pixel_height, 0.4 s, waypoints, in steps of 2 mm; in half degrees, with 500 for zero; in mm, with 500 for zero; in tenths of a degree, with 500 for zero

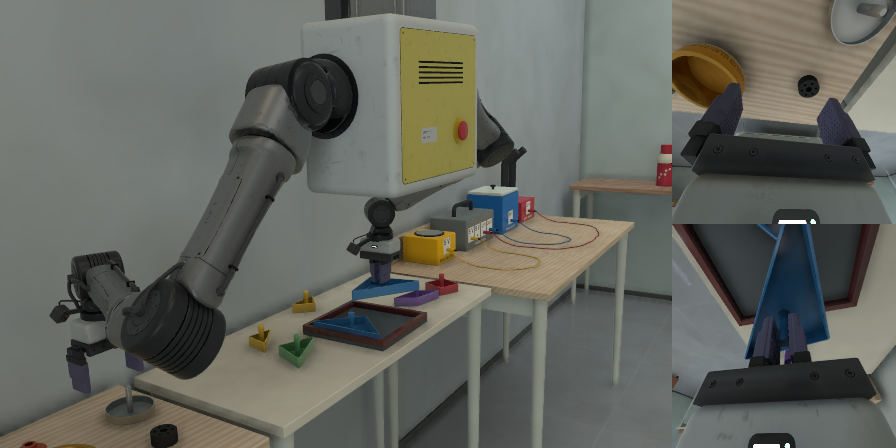R 101 475 1674, 0 100 0, -82 0 57, 14. L -404 452 1054, 0 100 0, 59 0 81, 94. Base. Camera 1357, -1 19 98, 100 4 0

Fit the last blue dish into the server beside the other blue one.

R386287435499448500493 L108371453 B500500500
